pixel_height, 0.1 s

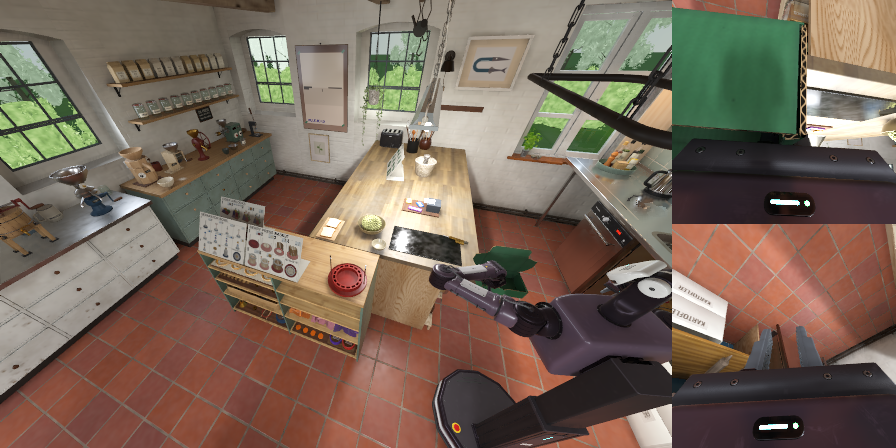R 1428 1090 680, 24 92 31, -52 -15 84, 30. L 788 1077 810, 15 71 69, -98 0 22, 9. Base. Camera 1226, -2 64 77, 100 2 0

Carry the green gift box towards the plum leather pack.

R607293136 L476274148500500500491 B545451520
